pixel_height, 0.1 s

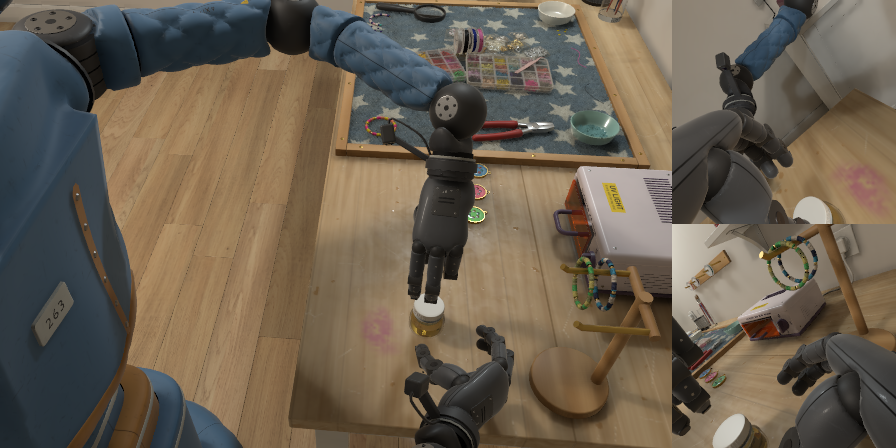R 154 675 437, -20 42 89, 98 0 22, 68, tips 17 4 123, 27 89 124, 6 89 125, -13 40 67. L 118 623 521, 0 100 -5, 18 5 98, 51, tips 17 -13 124, 27 -80 125, 6 -81 125, -13 -40 66. Camera 742, 0 71 70, 100 1 0

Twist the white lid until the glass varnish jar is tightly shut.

R462352087500500500499t500500500i500501500m500500500r500500500 L408258137486483501499t500501500i500500500m500500500r500500500
